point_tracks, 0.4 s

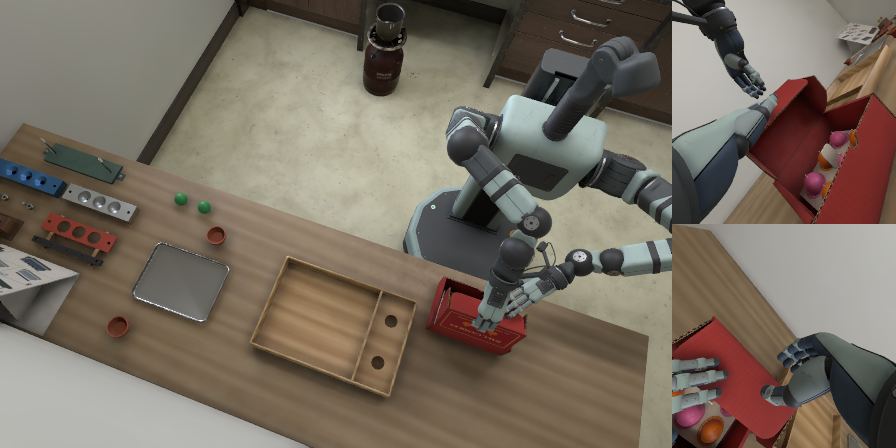R 359 214 1124, 0 37 93, -34 87 -35, 39, tips 12 14 104, 18 65 105, 4 65 105, -11 65 102. L 455 202 1251, -55 54 64, 65 -20 73, 25, tips 46 -87 62, 23 -120 82, 4 -129 85, -13 -123 80. Base. Camera 1354, 2 -40 -92
0: (502.8, 302.5, 1.013)
1: (489.1, 301.8, 1.135)
2: (483.4, 325.3, 1.114)
3: (0.012, 0.014, 0.104)
4: (0.018, 0.065, 0.105)
5: (0.004, 0.065, 0.105)
6: (-0.011, 0.065, 0.102)
10: (545.4, 278.6, 1.174)
11: (510.6, 296.9, 1.267)
12: (504.1, 302.4, 1.234)
13: (0.046, -0.087, 0.062)
14: (0.023, -0.120, 0.082)
15: (0.004, -0.129, 0.085)
16: (-0.013, -0.123, 0.080)
base: (0.000, 0.000, 0.000)

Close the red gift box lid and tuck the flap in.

0: (504.2, 303.2, 1.014)
1: (490.3, 302.5, 1.136)
2: (484.6, 325.8, 1.115)
3: (0.013, 0.014, 0.104)
4: (0.018, 0.066, 0.105)
5: (0.003, 0.065, 0.105)
6: (-0.011, 0.066, 0.102)
10: (545.1, 279.6, 1.176)
11: (510.5, 297.5, 1.270)
12: (504.0, 303.1, 1.237)
14: (0.022, -0.120, 0.082)
15: (0.004, -0.128, 0.086)
16: (-0.018, -0.117, 0.086)
